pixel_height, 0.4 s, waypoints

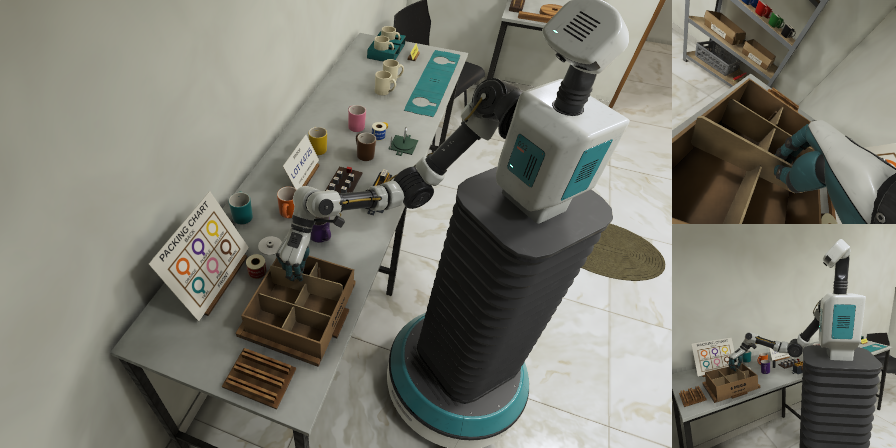R -97 1118 846, -1 99 -11, -41 -10 -91, 0, tips 15 40 124, 25 51 126, 6 53 125, -10 43 56, -22 42 51. Base. Camera 1227, 1 73 68, 100 -1 0

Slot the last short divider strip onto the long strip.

R297277094500500500500t503519492i497490496m499491495r500499500l500500500 B500500500
